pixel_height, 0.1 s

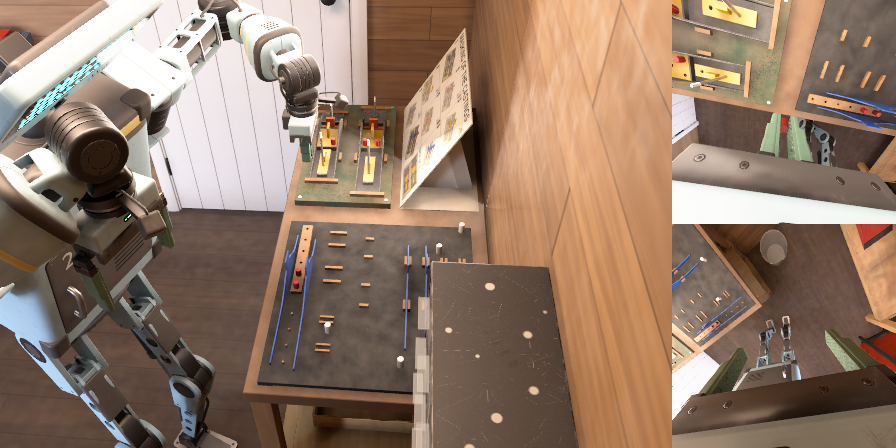R -290 635 571, 0 100 0, -47 0 -88, 110. L -109 940 1182, 0 100 -1, -12 -1 -99, 11. Base. Camera 1124, -3 70 71, 100 5 0

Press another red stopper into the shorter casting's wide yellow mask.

R136267491500500500500 L309136189501499500489 B500500500
